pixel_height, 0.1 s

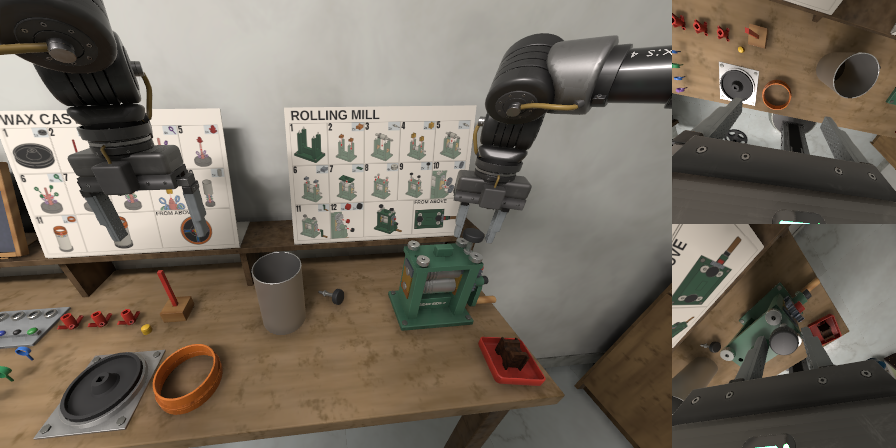R 279 279 424, 0 100 0, 94 0 -35, 48. L -268 205 322, 0 100 0, 100 0 10, 110. Base. Camera 498, 0 52 85, 100 0 0

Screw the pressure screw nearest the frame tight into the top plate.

R473232218500495500500 L159228293
